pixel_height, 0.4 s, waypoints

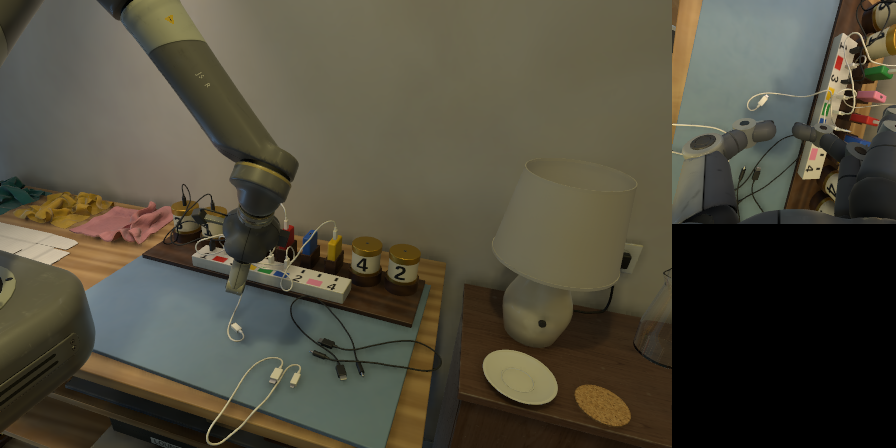R -168 458 694, -25 89 39, 12 -37 92, 19, tips 0 -22 158, 30 125 157, 0 20 160, -30 125 157. Base. Camera 627, 2 45 89, 100 -4 0

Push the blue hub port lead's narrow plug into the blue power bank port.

R241288130489544526501t500499500i500500500m500500500r500500500
